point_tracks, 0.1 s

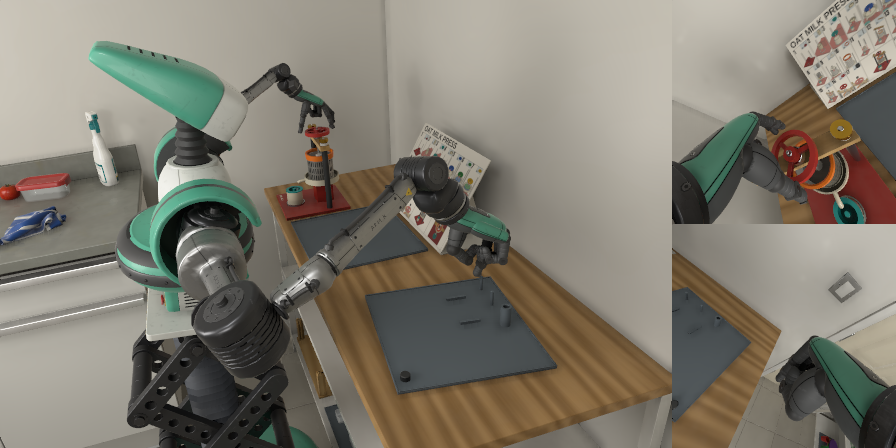R 234 77 911, 8 90 43, 96 -18 20, 0, tips 21 44 80, 17 48 124, 6 44 74, -10 40 66, -23 39 60. L -68 -333 1893, 7 90 44, -94 21 -26, 96, tips 15 10 124, 24 -104 125, 6 -103 125, -10 -40 66, -21 -39 59. Base. Camera 816, -8 -89 -44
0: (478.7, 203.3, 0.859)
1: (470.8, 270.8, 0.909)
2: (481.8, 268.4, 0.913)
3: (0.021, 0.044, 0.080)
4: (0.017, 0.048, 0.124)
5: (0.006, 0.044, 0.074)
6: (-0.010, 0.040, 0.066)
7: (-0.023, 0.039, 0.060)
10: (311.9, 91.2, 1.841)
11: (298.9, 128.9, 1.878)
12: (331.1, 123.5, 1.909)
13: (0.015, 0.010, 0.124)
14: (0.024, -0.104, 0.125)
15: (0.006, -0.103, 0.125)
16: (-0.010, -0.040, 0.066)
17: (-0.021, -0.039, 0.059)
base: (0.000, 0.000, 0.000)

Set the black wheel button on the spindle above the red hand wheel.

0: (478.8, 203.4, 0.859)
1: (470.9, 270.9, 0.909)
2: (481.9, 268.5, 0.913)
4: (0.018, 0.047, 0.125)
5: (0.006, 0.043, 0.074)
6: (-0.010, 0.040, 0.067)
7: (-0.022, 0.039, 0.060)
10: (311.5, 88.1, 1.836)
11: (298.5, 125.9, 1.873)
12: (330.7, 120.6, 1.903)
13: (0.016, 0.009, 0.125)
15: (0.006, -0.104, 0.125)
